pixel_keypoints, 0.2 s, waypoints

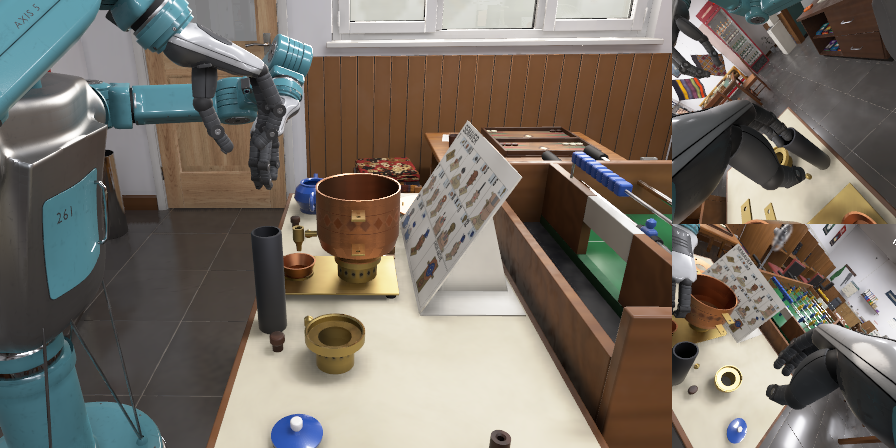R -112 -101 620, 9 90 42, 94 -21 25, 23, tips 15 28 124, 24 66 125, 6 66 125. L -118 -82 904, -1 94 33, 16 -33 93, 42, tips 15 -19 124, 24 -75 125, 6 -76 125. Base. Camera 529, -1 -92 -40

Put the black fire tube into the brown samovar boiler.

R388214500386378499426368501t500500500i500501500m500500500 L425330447433429465424450435t500512500i500488500m500488500
